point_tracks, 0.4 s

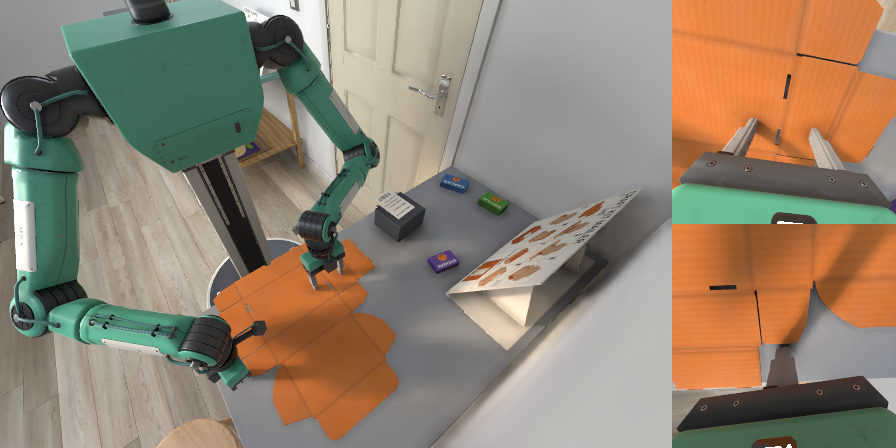R -230 356 722, 6 66 75, 69 51 -51, 0. L -24 156 877, 11 72 68, 82 -46 35, 77. Base. Camera 1557, -5 -66 -75
0: (221.7, 355.3, 0.632)
1: (236.3, 369.2, 0.727)
2: (240.8, 375.6, 0.717)
10: (320.8, 249.3, 0.795)
11: (340.3, 268.2, 0.894)
12: (312.8, 285.6, 0.861)
base: (0.000, 0.000, 0.000)

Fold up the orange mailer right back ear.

0: (226.3, 352.5, 0.637)
1: (240.8, 366.9, 0.732)
2: (245.4, 373.3, 0.721)
10: (321.5, 252.1, 0.806)
11: (340.3, 270.9, 0.905)
12: (313.1, 287.8, 0.871)
